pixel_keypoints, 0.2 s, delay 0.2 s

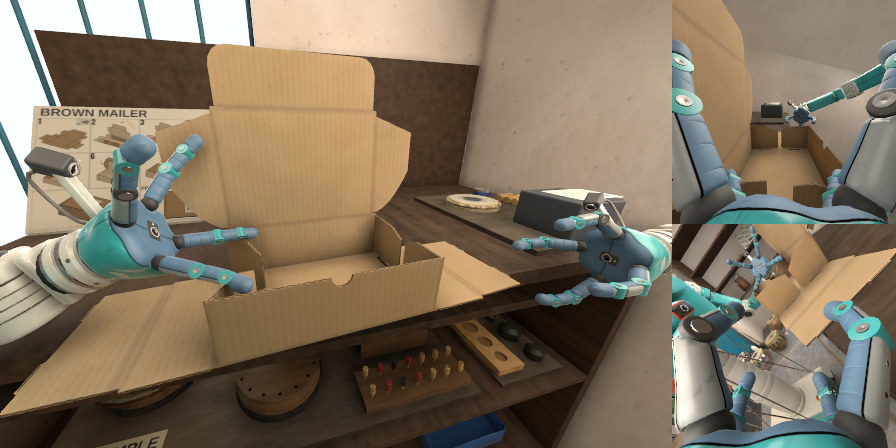R 297 54 327, -99 10 -4, 8 93 35, 99, tips 0 -56 123, 56 0 123, 0 56 123, -56 0 123. L -117 -23 253, 90 -42 11, -5 -36 -93, 126, tips 0 94 108, 94 0 110, 0 -91 113, -91 0 113. Base. Head -5 21. Camera 203, 0 -94 -35

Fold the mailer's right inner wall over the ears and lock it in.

R767544521694501525678608518t500500501i500500499m500500500r500500500 L274554515346428534412517518i500500499m500487481r487500482
